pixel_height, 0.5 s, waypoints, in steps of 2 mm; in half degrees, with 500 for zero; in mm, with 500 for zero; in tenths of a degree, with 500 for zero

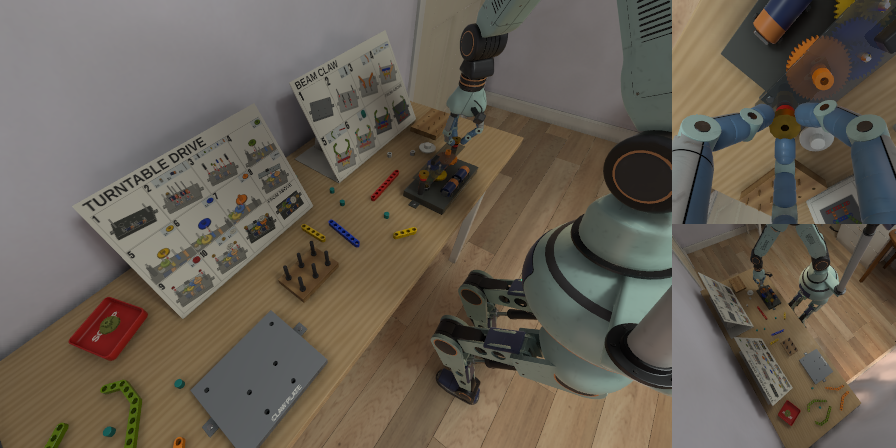R 305 537 754, 0 100 1, -89 0 45, 20, tips 0 -17 147, 16 9 146, -15 10 146. Base. Camera 1355, -5 76 65, 100 6 0

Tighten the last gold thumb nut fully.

R456137409500625501485t500512495i486492493m511491493 B500500500
